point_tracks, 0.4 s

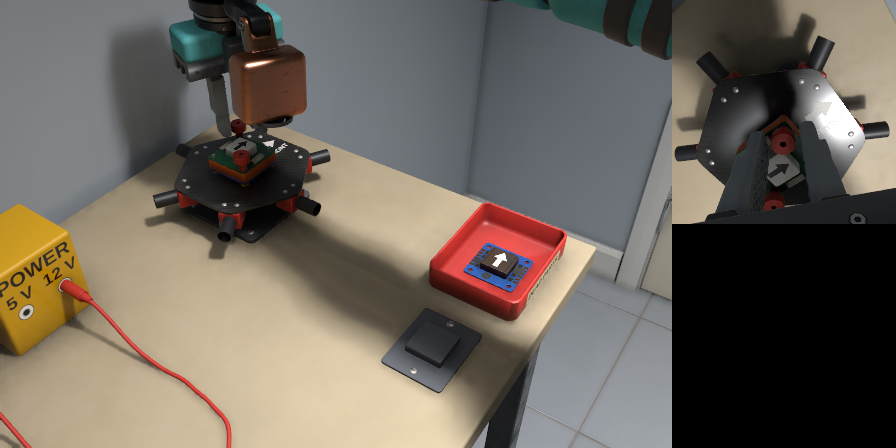R -112 -120 822, 2 77 63, 87 -33 36, 25. Camera 1329, -2 -77 -64
0: (224.3, 19.3, 0.746)
1: (219.0, 124.2, 0.814)
2: (254.9, 113.6, 0.831)

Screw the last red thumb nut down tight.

0: (224.1, 19.9, 0.747)
1: (229.2, 122.0, 0.819)
2: (244.7, 116.7, 0.827)
